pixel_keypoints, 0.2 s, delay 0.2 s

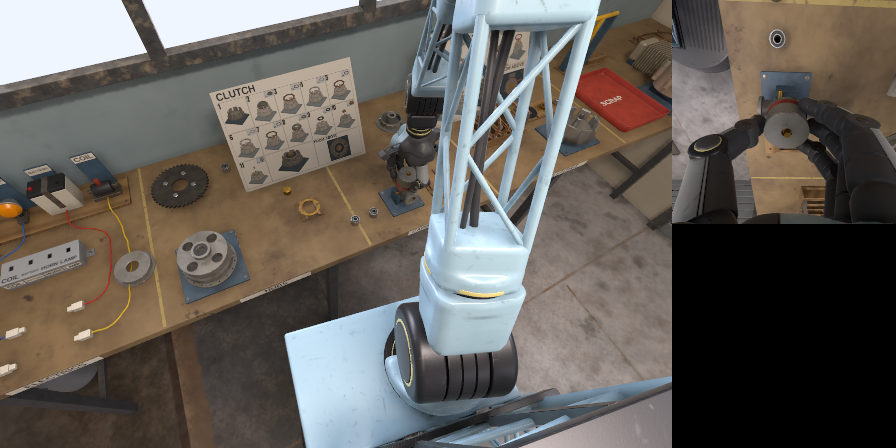R 204 -134 935, 5 50 86, -39 -79 48, 52, tips 0 -35 176, 30 26 177, 0 40 178, -30 27 177. Camera 835, 0 -53 -85

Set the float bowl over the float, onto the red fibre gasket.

R576386508575442511566419503t500510498i500498500m500485498r500499500
